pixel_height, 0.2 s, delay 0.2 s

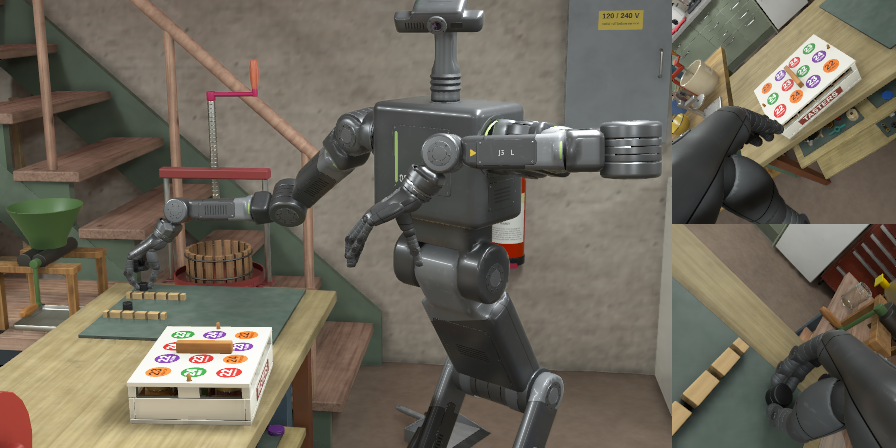R -521 713 2355, 0 100 0, -100 0 0, 17, tips 15 32 124, 24 63 125, 6 65 125, -10 40 64, -21 39 58. L 81 448 1606, 0 100 0, 98 0 -17, 96, tips 15 12 123, 21 -106 124, 4 -106 125, -13 -107 122, -28 -104 102. Base. Camera 740, 0 23 97, 100 2 0

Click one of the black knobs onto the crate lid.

R142269066500498500485t501508498i499494498m500496499r500500497l501501496 L385258292500500500500 B500500500
